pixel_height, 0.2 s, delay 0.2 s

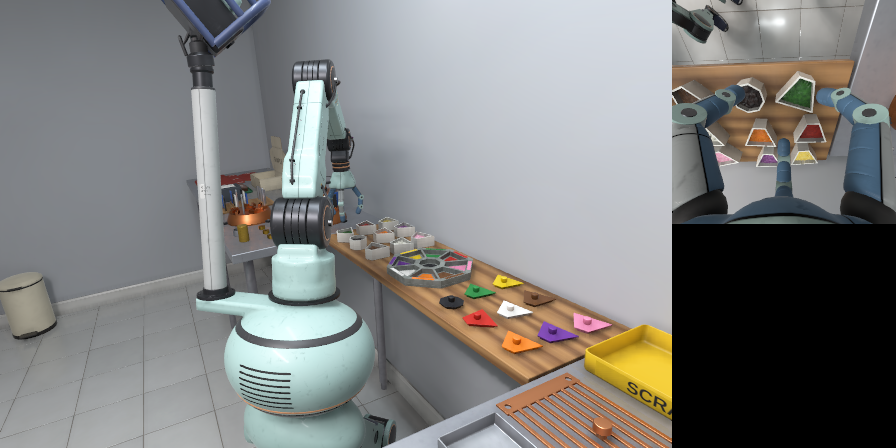R -4 399 1420, 0 100 0, 14 0 99, 87, tips 0 -57 147, 43 25 147, -43 25 147. Camera 512, -3 29 96, 100 9 0

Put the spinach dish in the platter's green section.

R345221071502531499479t500516500i492495500m508495500
